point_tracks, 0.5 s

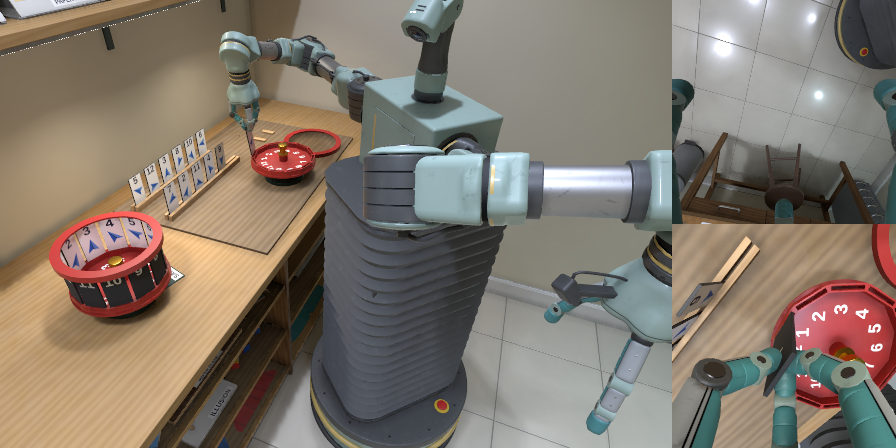R -270 -303 1329, 1 71 70, 99 8 -10, 0, tips 0 -10 147, 6 4 145, -5 4 145. L 316 162 495, -3 79 61, -43 -56 71, 142, tips 0 82 147, 71 -41 147, -71 -41 147. Base. Camera 759, 3 -79 -61
0: (241.4, 88.9, 1.245)
1: (244.6, 124.8, 1.330)
2: (250.9, 125.2, 1.328)
3: (0.000, -0.010, 0.147)
4: (0.006, 0.004, 0.145)
5: (-0.005, 0.004, 0.145)
10: (660.1, 291.3, 0.422)
11: (553.6, 313.9, 0.553)
12: (679.2, 427.1, 0.437)
13: (0.000, 0.082, 0.147)
14: (0.071, -0.041, 0.147)
15: (-0.071, -0.041, 0.147)
base: (0.000, 0.000, 0.000)

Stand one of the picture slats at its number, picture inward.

0: (244.7, 91.2, 1.248)
1: (245.7, 127.3, 1.331)
2: (253.6, 127.7, 1.330)
3: (0.000, 0.006, 0.137)
4: (-0.007, -0.010, 0.133)
5: (0.008, -0.010, 0.133)
10: (659.7, 291.4, 0.422)
11: (553.3, 314.0, 0.552)
12: (678.7, 427.2, 0.437)
